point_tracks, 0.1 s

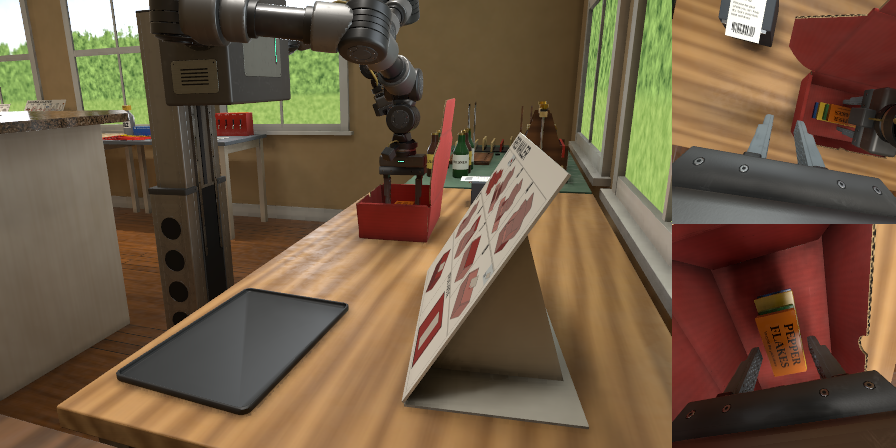R 169 -55 1261, 3 96 26, -95 -6 31, 64. L 183 -242 1392, 35 93 14, -31 26 -91, 30. Base. Camera 1146, -3 -96 -26
0: (402.2, 153.8, 1.230)
1: (418.4, 202.0, 1.248)
2: (385.7, 200.6, 1.274)
10: (386.2, 94.9, 1.375)
11: (398.8, 137.2, 1.369)
12: (402.3, 135.4, 1.415)
base: (0.000, 0.000, 0.000)

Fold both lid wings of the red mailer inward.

0: (402.0, 150.4, 1.227)
1: (418.3, 198.7, 1.246)
2: (385.5, 197.3, 1.272)
10: (388.7, 93.8, 1.372)
11: (400.5, 136.4, 1.367)
12: (404.7, 134.4, 1.411)
